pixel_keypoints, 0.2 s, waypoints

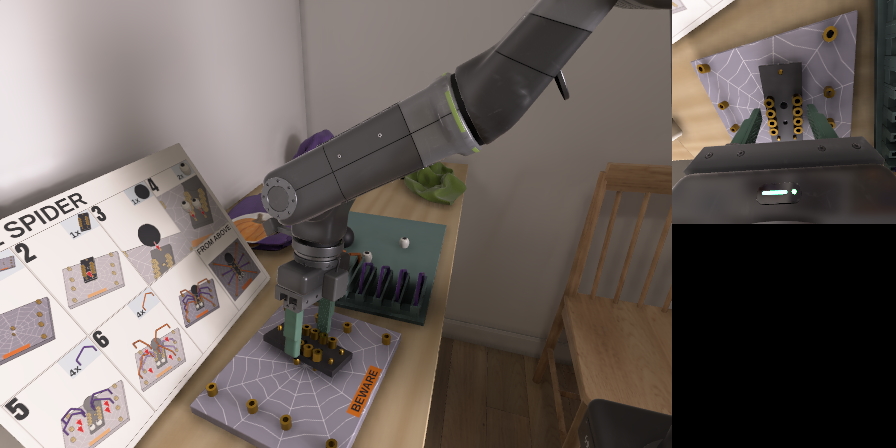R -39 162 561, -11 95 31, 55 -20 81, 65. Base. Camera 459, -2 -88 -48

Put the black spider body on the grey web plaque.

R480559505 B500500500
